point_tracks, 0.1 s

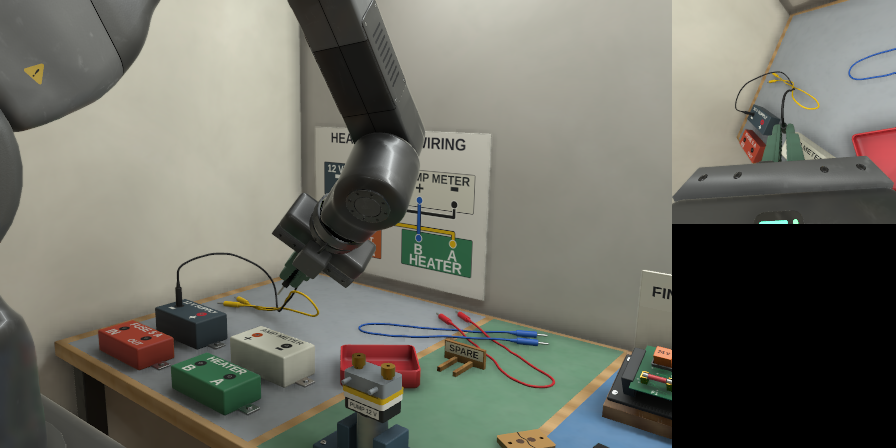R -55 65 821, -44 48 76, 80 60 8, 6. Base. Camera 347, 0 -98 -20
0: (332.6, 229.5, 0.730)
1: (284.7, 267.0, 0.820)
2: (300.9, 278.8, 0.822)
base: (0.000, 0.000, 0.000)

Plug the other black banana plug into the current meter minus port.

0: (323.3, 233.6, 0.713)
1: (284.1, 274.9, 0.807)
2: (297.9, 282.0, 0.809)
